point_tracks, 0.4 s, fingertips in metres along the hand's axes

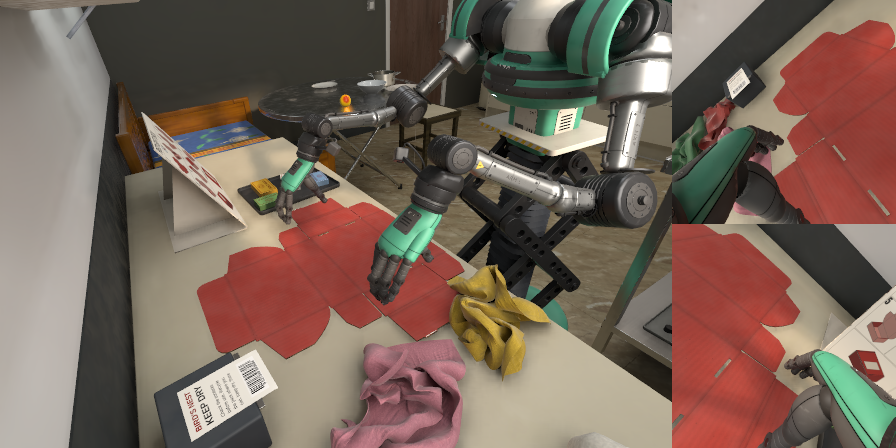R -82 -40 935, 22 77 60, -83 47 -30, 96, tips 15 -12 123, 21 106 124, 4 106 125, -13 107 122, -28 104 102. L 118 87 612, 22 77 60, 85 -46 28, 96, tips 15 12 123, 21 -106 124, 4 -106 125, -13 -107 122, -28 -104 102. Base. Camera 1298, -8 -84 -54
0: (291.3, 170.1, 0.863)
1: (322.6, 198.6, 0.952)
2: (285.9, 218.3, 0.918)
3 thumb: (0.015, -0.012, 0.123)
4 index: (0.021, 0.106, 0.124)
5 middle: (0.004, 0.106, 0.125)
6 ring: (-0.013, 0.107, 0.122)
7 little: (-0.028, 0.104, 0.102)
10: (393.8, 219.3, 0.541)
11: (426.9, 256.1, 0.629)
12: (375.1, 288.5, 0.596)
13 thumb: (0.015, 0.012, 0.123)
14 index: (0.021, -0.106, 0.124)
15 middle: (0.004, -0.106, 0.125)
16 ring: (-0.013, -0.107, 0.122)
17 little: (-0.028, -0.104, 0.102)
base: (0.000, 0.000, 0.000)

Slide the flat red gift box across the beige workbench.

10: (399.0, 252.4, 0.552)
11: (430.7, 283.3, 0.641)
12: (381.0, 317.6, 0.607)
